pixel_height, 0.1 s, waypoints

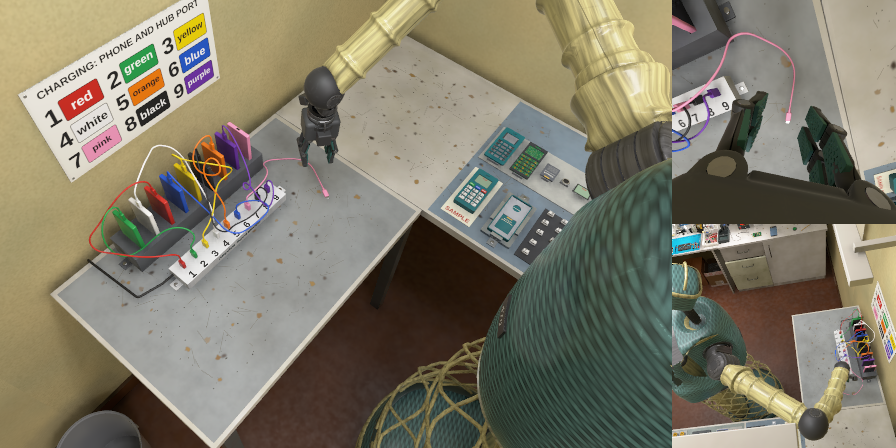R 23 984 827, -3 100 7, 97 2 24, 52. Camera 1117, 6 84 53, 100 -7 0

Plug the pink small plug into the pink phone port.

R318170073500482498500
